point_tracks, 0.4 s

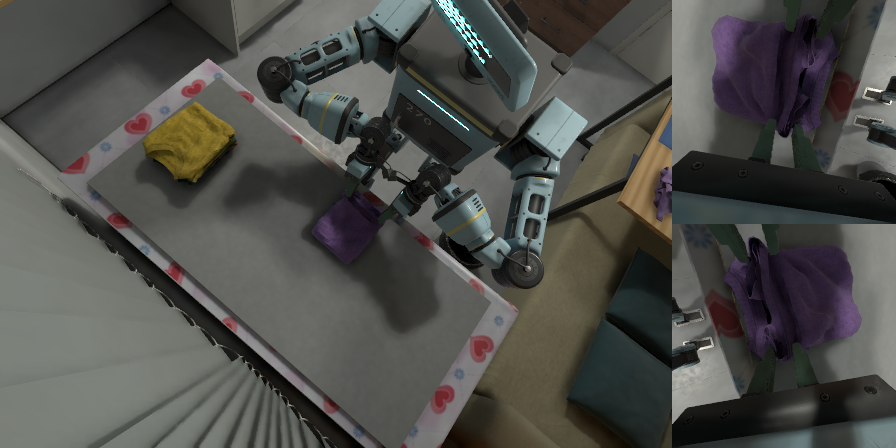R 48 -105 1111, -28 65 70, -49 53 -69, 24. L 148 -25 1104, -53 44 72, 50 -53 69, 24. Base. Camera 1086, 16 -29 -95
0: (363.7, 158.4, 1.027)
1: (354.0, 185.5, 1.126)
2: (347.3, 192.3, 1.096)
10: (410.3, 195.1, 1.017)
11: (386.4, 211.2, 1.119)
12: (380.6, 218.6, 1.089)
base: (0.000, 0.000, 0.000)

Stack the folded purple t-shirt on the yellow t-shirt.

0: (365.5, 154.9, 1.007)
1: (356.8, 181.6, 1.110)
2: (349.8, 189.0, 1.081)
10: (413.4, 191.8, 0.998)
11: (389.8, 207.5, 1.103)
12: (383.7, 215.2, 1.074)
